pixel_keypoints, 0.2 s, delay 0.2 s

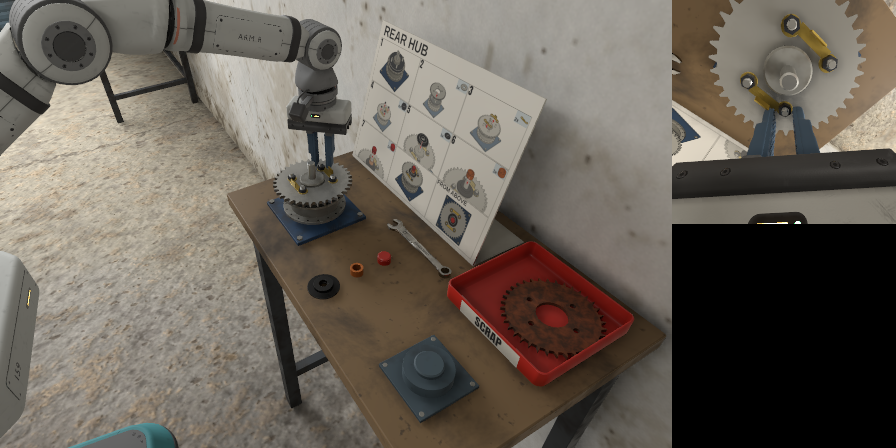R -27 -126 933, 4 76 65, -97 -14 22, 18. Base. Camera 605, -4 -76 -65

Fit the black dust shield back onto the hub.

R480295442501382456466390437 B500500500
